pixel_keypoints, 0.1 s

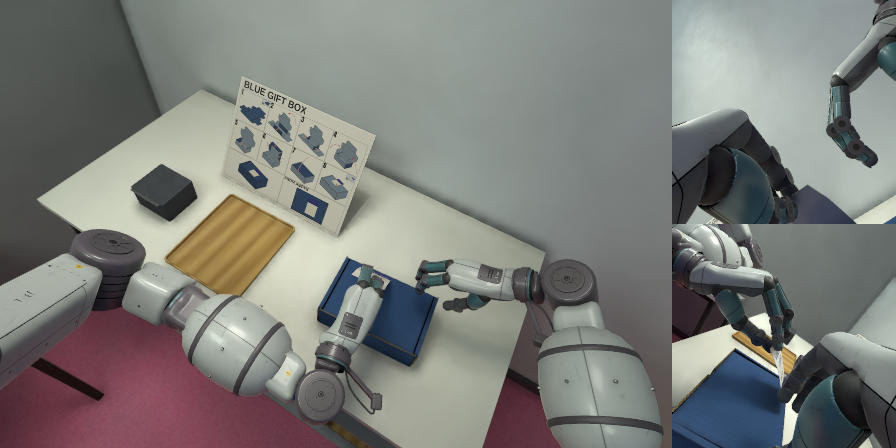R 216 153 822, -37 42 83, -81 -58 -8, 50, tips 21 23 153, 30 93 154, 6 93 154. L 70 123 801, 20 -33 92, -29 88 38, 0, tips 22 -48 153, 30 -63 154, 6 -64 154. Camera 883, 7 -60 -80

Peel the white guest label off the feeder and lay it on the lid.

R636580499613619500585589499t500500500i500501500m500500500 L541645489546601490549589490t503486495i499511496m500506497
